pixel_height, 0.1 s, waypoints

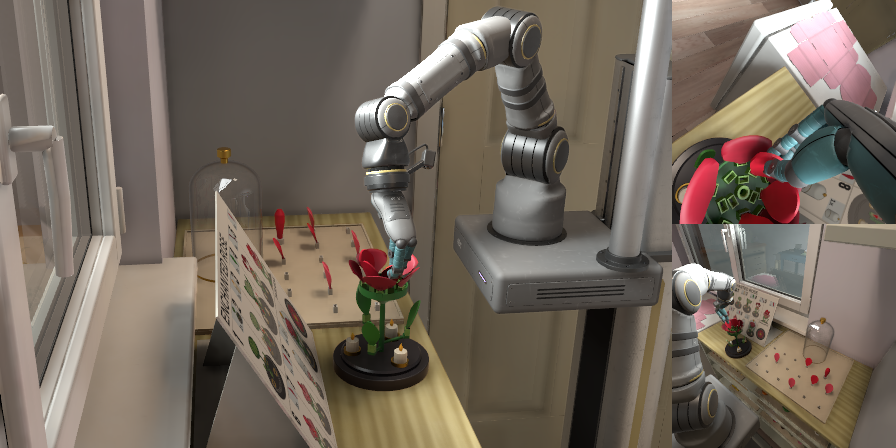R 95 524 1148, -6 97 25, 22 26 -94, 3, tips 12 29 105, 18 43 106, 3 46 105. Base. Camera 711, 0 37 93, 100 -1 0

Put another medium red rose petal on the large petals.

R388242216500512500505t500500500i500509501m500503500 B501500500
